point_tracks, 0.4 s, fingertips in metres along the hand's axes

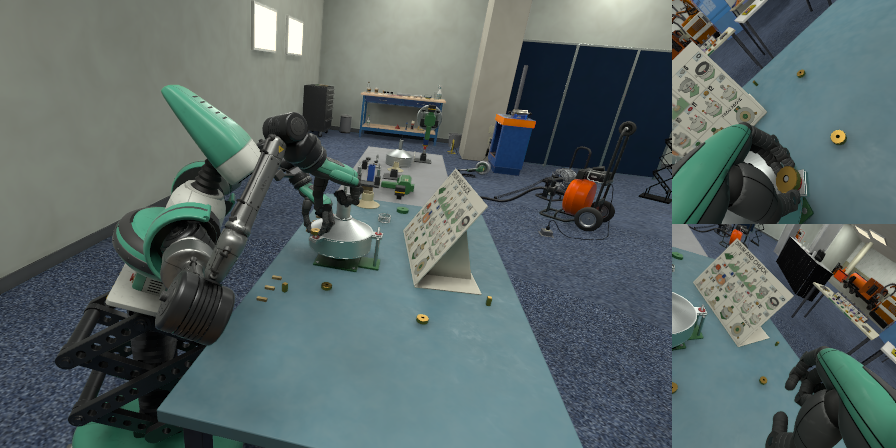R 5 -28 833, 2 86 51, 91 -23 35, 15, tips 17 26 106, 17 68 107, 7 43 74, -10 40 66, -21 39 59. L -61 18 1188, -8 94 33, -93 -19 31, 22, tips 15 -28 124, 23 -65 125, 6 -66 125, -10 -43 56, -22 -42 51. Base. Camera 598, 8 -93 -37
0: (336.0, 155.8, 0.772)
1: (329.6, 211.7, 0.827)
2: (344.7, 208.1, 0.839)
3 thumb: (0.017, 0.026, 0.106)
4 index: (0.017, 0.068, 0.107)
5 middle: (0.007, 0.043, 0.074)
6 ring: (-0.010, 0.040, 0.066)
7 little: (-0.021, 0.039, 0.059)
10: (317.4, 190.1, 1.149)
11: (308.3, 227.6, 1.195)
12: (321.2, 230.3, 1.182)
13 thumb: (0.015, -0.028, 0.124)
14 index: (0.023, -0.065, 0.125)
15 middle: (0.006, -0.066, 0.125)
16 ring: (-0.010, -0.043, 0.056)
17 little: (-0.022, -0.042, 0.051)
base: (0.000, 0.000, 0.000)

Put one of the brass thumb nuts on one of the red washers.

0: (335.8, 155.6, 0.772)
1: (329.4, 211.6, 0.827)
2: (344.6, 207.9, 0.839)
3 thumb: (0.017, 0.025, 0.107)
4 index: (0.017, 0.068, 0.108)
5 middle: (0.007, 0.043, 0.075)
6 ring: (-0.010, 0.040, 0.065)
10: (317.2, 190.4, 1.149)
11: (307.4, 227.7, 1.195)
12: (321.6, 230.7, 1.181)
13 thumb: (0.015, -0.025, 0.124)
14 index: (0.024, -0.068, 0.125)
15 middle: (0.006, -0.068, 0.125)
16 ring: (-0.011, -0.043, 0.055)
